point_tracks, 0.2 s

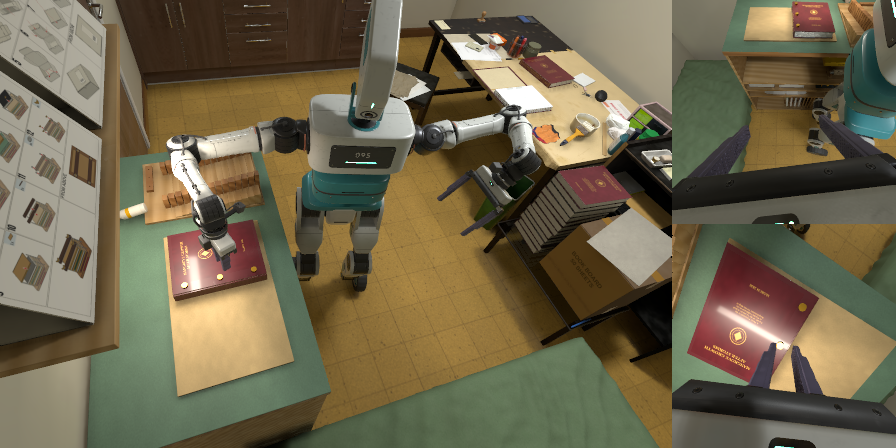R -342 114 1121, -12 58 80, 63 67 -39, 28. L 376 -30 1187, -66 58 49, -41 -81 41, 128. Base. Camera 1151, 12 -58 -80
0: (216.7, 239.0, 1.025)
1: (218.0, 255.1, 1.131)
2: (226.2, 266.5, 1.112)
10: (484.1, 190.4, 1.129)
11: (440.0, 195.6, 1.217)
12: (465.1, 232.7, 1.157)
base: (0.000, 0.000, 0.000)

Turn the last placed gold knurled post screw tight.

0: (227.4, 239.7, 1.044)
1: (225.6, 257.3, 1.145)
2: (238.4, 264.7, 1.136)
